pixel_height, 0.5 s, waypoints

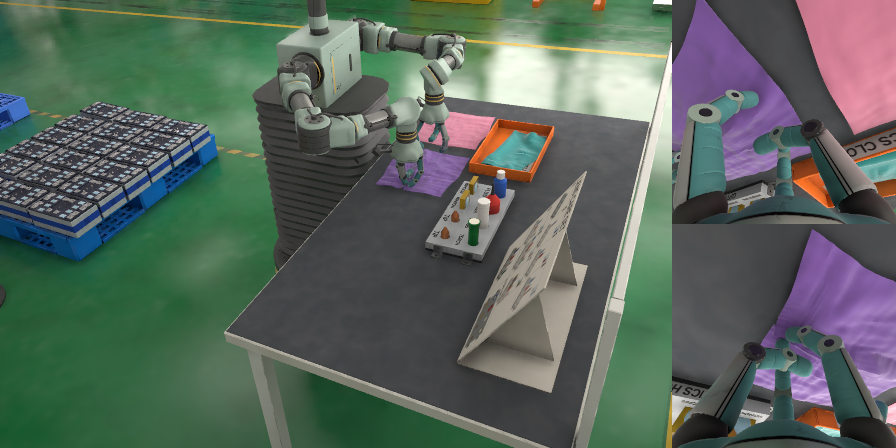R 133 973 1555, 0 100 0, 52 0 85, 12, tips 0 23 113, 9 5 147, -8 2 146. L 240 952 1749, 0 100 0, 52 0 85, 55, tips 0 -26 111, 36 -20 147, -35 -20 146. Base. Camera 990, -5 58 81, 100 9 0

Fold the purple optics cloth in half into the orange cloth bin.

R407182016500500500488t500500499i495497497m502501499 L433145030500498501501t500500499i500500500m500500500 B500500500
